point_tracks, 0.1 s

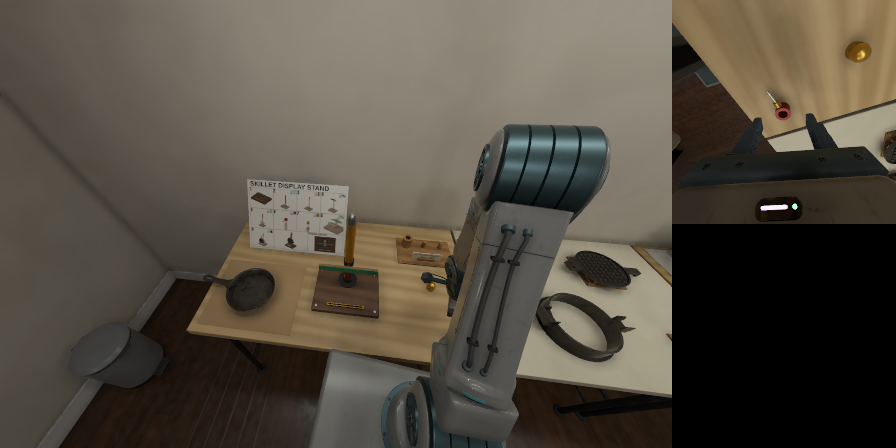R 366 276 687, 23 75 62, 41 -65 64, 62. Base. Camera 792, 0 -70 -71
0: (458.6, 291.0, 0.613)
1: (453.1, 325.6, 0.661)
2: (455.1, 301.3, 0.713)
base: (0.000, 0.000, 0.000)

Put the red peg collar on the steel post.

0: (463.9, 299.1, 0.634)
1: (456.4, 333.1, 0.679)
2: (463.0, 311.2, 0.726)
